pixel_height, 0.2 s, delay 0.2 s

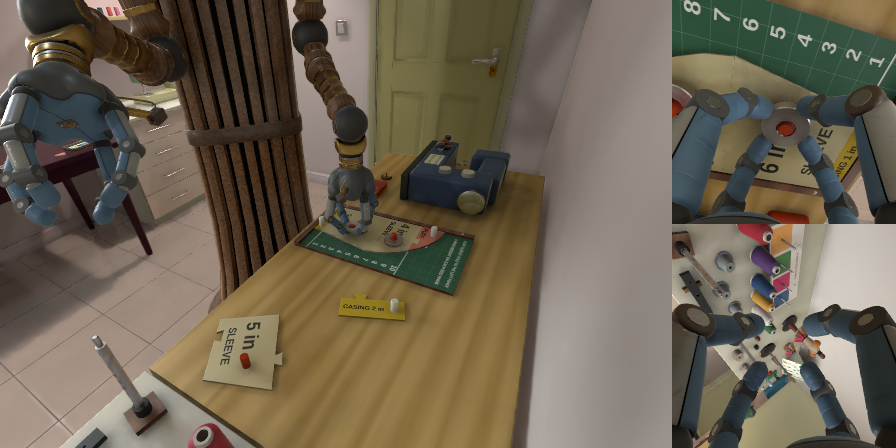R -319 182 350, 24 67 -70, -1 -72 -69, 60, tips 0 -40 179, 39 0 179, 0 39 179, -39 0 179. L 22 514 778, 0 100 0, -86 0 -50, 45, tips 0 31 178, 29 0 178, 0 -33 178, -35 0 178. Base. Camera 557, -3 55 84, 100 5 0

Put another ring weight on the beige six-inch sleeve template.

R077201375500500500501t500500500i500500500m500500500r500500500 L352227033500500500485t500486493i479499489m500522490r522501490 B500500500
